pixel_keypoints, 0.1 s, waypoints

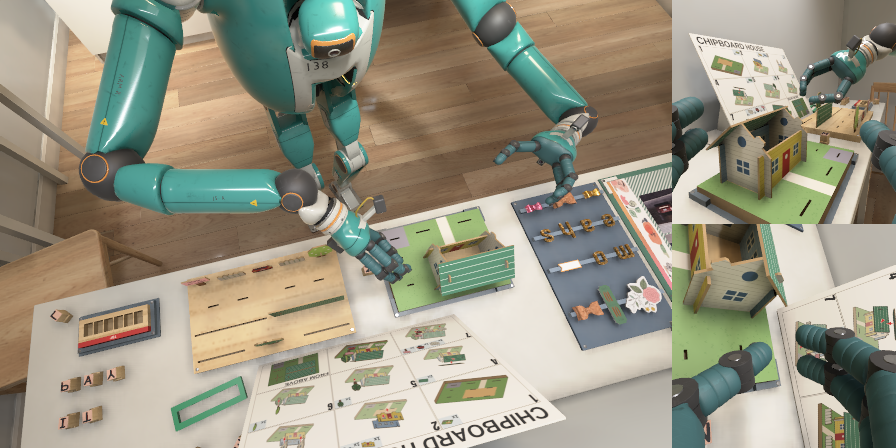R 115 75 600, 77 54 34, 2 52 -85, 16, tips 0 -17 145, 12 16 146, -12 16 146. L 376 -93 638, -71 58 -39, -70 -64 32, 105, tips 0 61 146, 12 -61 146, -12 -60 146. Base. Camera 1524, -3 -36 -93

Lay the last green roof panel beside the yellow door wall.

R495520500546557496548574505t500500500i500500500m500500500 L716384500660400503719459499t500500500i500500500m500500500 B500500500
